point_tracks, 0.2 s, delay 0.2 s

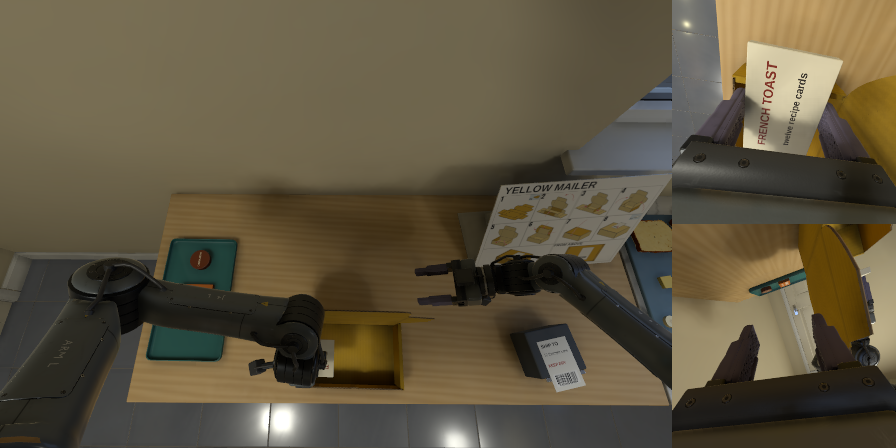R 203 147 744, -93 16 34, -3 87 -50, 60. L -66 309 730, 0 36 93, 3 -93 36, 79. Base. Head 0 69. Camera 1764, 0 -36 -93
0: (475.8, 280.4, 0.703)
1: (419.2, 269.4, 0.764)
2: (422.7, 302.3, 0.724)
10: (301.6, 358.4, 0.618)
11: (307.8, 333.8, 0.748)
12: (305.2, 380.2, 0.712)
base: (0.000, 0.000, 0.000)
head: (0.001, 1.200)

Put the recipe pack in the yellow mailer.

0: (475.8, 280.4, 0.703)
1: (419.3, 269.5, 0.764)
2: (422.8, 302.3, 0.724)
10: (346.0, 359.0, 0.640)
11: (344.6, 337.3, 0.768)
12: (344.0, 377.9, 0.735)
head: (0.004, 1.200)
